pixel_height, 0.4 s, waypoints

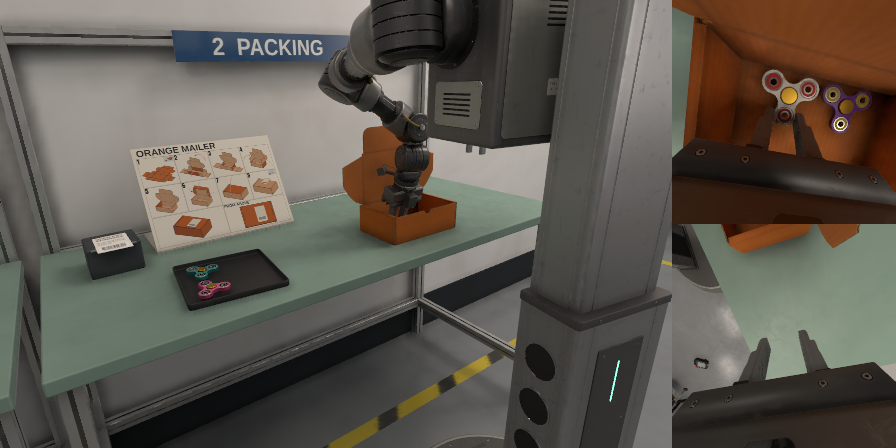R 432 224 1339, 0 100 0, -54 0 84, 41. L 162 405 1185, -17 95 25, 83 0 55, 28. Base. Camera 434, -1 32 95, 100 3 0

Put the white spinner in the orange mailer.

R475149209 L394224021501500501514 B500500500
